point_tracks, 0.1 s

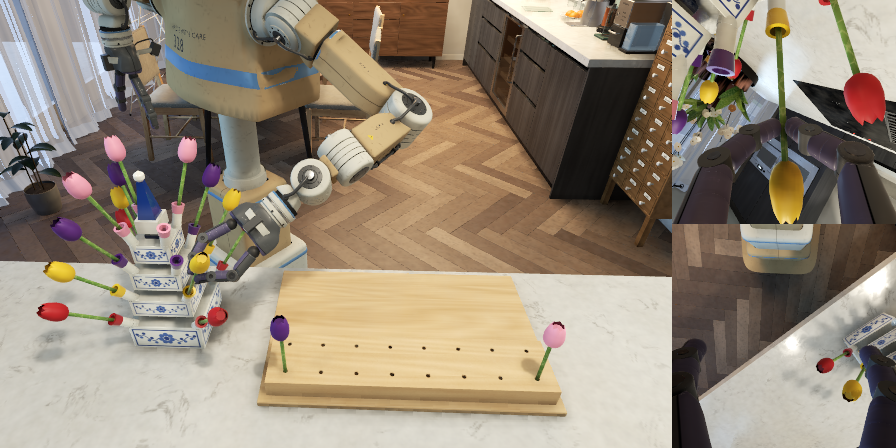R -439 -244 1004, 0 82 58, 73 39 -56, 126, tips 0 -74 146, 0 74 147. L -222 78 738, -77 63 -9, 63 76 -14, 1, tips 0 9 146, 0 -9 147. Base. Camera 714, 0 -82 -57
0: (121.6, 56.9, 0.935)
1: (121.2, 104.6, 1.045)
2: (153.0, 121.5, 0.963)
3: (0.000, -0.074, 0.146)
4: (0.000, 0.074, 0.147)
10: (256.7, 224.9, 0.750)
11: (202.3, 276.2, 0.737)
12: (194.6, 266.2, 0.740)
13: (0.000, 0.009, 0.146)
14: (0.000, -0.009, 0.147)
base: (0.000, 0.000, 0.000)

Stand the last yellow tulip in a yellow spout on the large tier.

0: (121.5, 57.0, 0.935)
1: (121.1, 104.7, 1.045)
2: (152.9, 121.6, 0.963)
10: (254.2, 229.4, 0.765)
11: (200.5, 279.5, 0.752)
12: (193.4, 270.1, 0.755)
13: (0.000, 0.002, 0.144)
14: (0.000, 0.000, 0.144)
